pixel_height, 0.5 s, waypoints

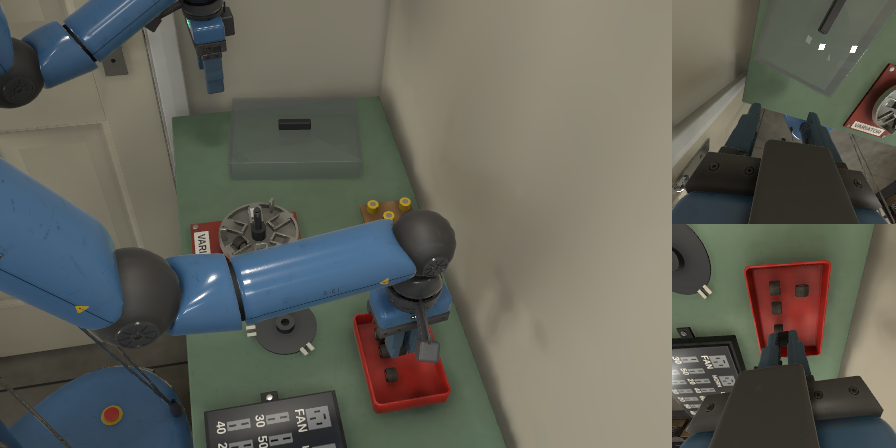R 117 828 486, 0 100 0, 95 0 31, 14. L -190 746 961, 0 100 0, 33 0 -94, 60. Base. Camera 908, 3 76 64, 100 -3 0

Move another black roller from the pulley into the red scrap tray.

R424365070499514500486 L210072162 B500500500
